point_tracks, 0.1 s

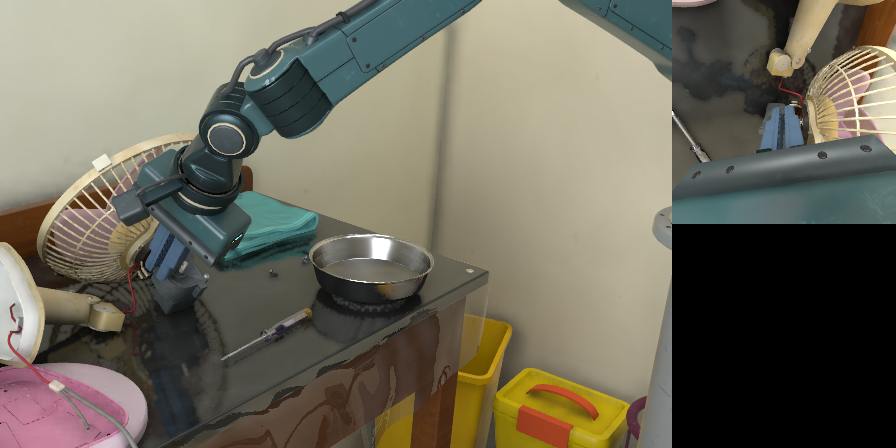R -184 42 880, -43 61 66, -75 -65 11, 5. Camera 426, 4 -94 -35
0: (197.9, 190.5, 0.800)
1: (169.9, 270.3, 0.879)
2: (152.5, 254.6, 0.881)

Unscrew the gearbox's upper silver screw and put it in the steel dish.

0: (195.5, 188.5, 0.802)
1: (164.8, 270.8, 0.876)
2: (154.1, 250.7, 0.887)
